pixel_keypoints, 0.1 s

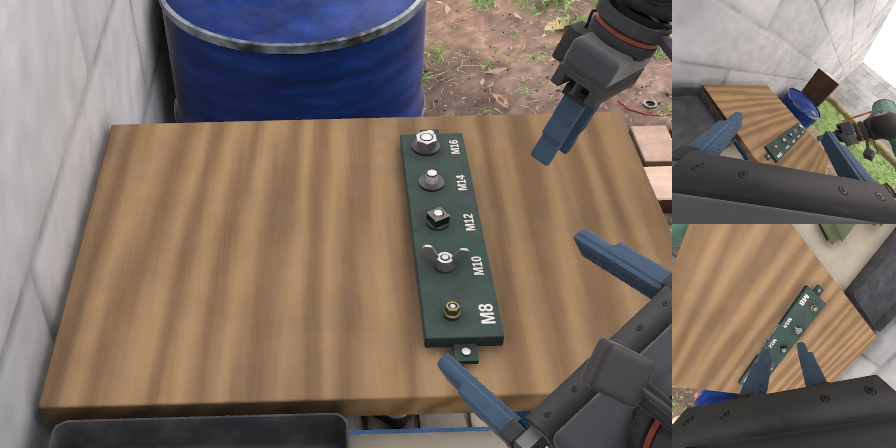R 217 -79 909, -35 74 58, -58 31 -75, 36. L 122 56 588, -47 -40 78, 75 -65 11, 110. Camera 1575, -1 -74 -68

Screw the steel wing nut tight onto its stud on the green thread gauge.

done
